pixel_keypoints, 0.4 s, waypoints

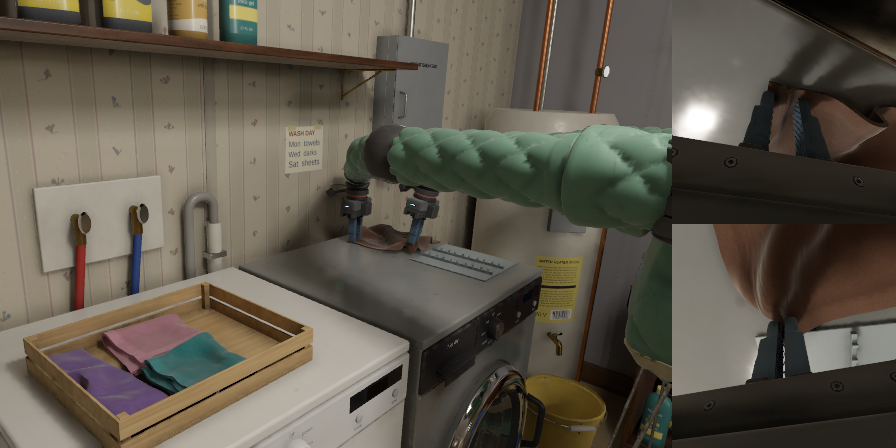R 221 44 1431, -20 94 26, 62 -8 78, 4. L 58 41 1539, -4 97 26, 53 -20 83, 21. Base. Camera 449, 4 -97 -26

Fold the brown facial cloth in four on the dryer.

R586462500573522498579521502 L521462504521517501516520506 B500500500
